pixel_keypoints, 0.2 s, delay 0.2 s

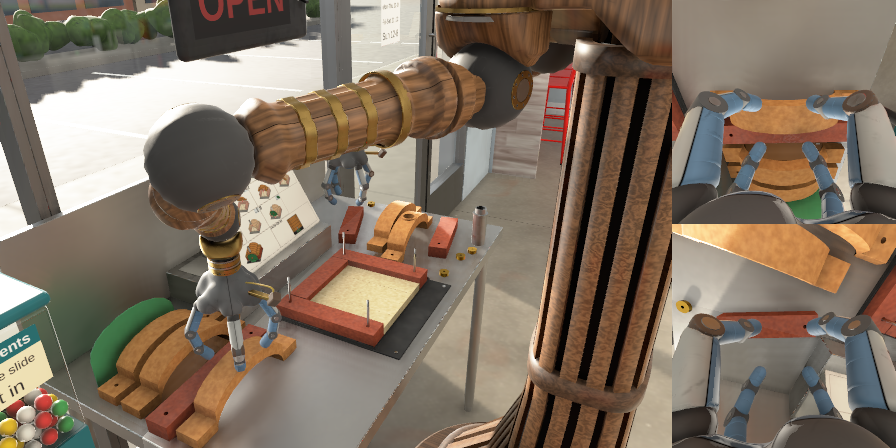R 40 -92 1691, 4 90 43, -83 27 -49, 93, tips 0 -56 179, 56 0 178, 0 56 179, -56 0 179. L -200 245 1063, 4 90 44, 27 41 -87, 91, tips 0 55 179, 55 0 179, 0 -55 179, -55 1 179. Base. Camera 787, -4 -90 -43

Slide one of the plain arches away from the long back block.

R513405526528449526501462526t500500500i500500500m500499500r500500500 L393605500404706498398654502t500500500i500500500m500500499r500500500
